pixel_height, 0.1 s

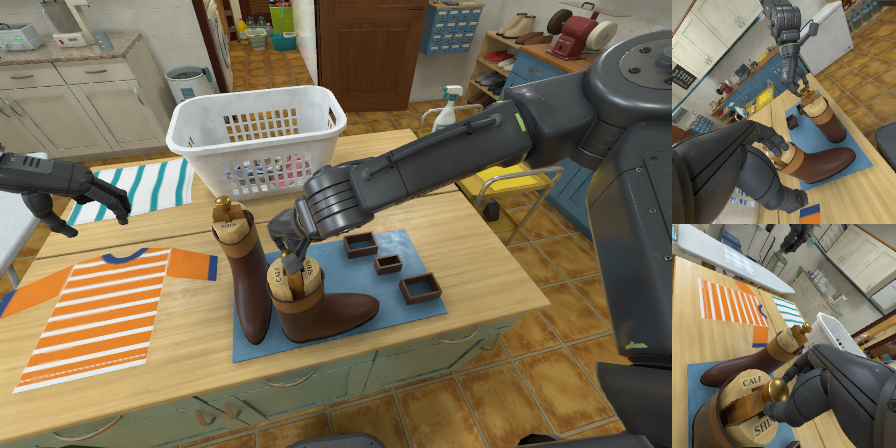R -80 394 281, 0 100 0, -78 0 63, 15, tips 15 20 105, 12 58 105, 5 37 59, -8 35 53, -18 34 47. L -353 297 268, 0 100 -1, -89 0 -47, 52, tips 13 -7 105, 20 -72 105, 6 -72 105, -8 -34 55, -18 -33 50. Base. Head -6 48. Camera 716, 0 74 67, 100 0 0

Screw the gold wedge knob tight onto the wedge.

R290253323500500500506t499496500i499505500m500500500r500500500l500500499 L095222419500500500501t500500500i500500500m500500500r500500500l500500500 B500500500 E500500
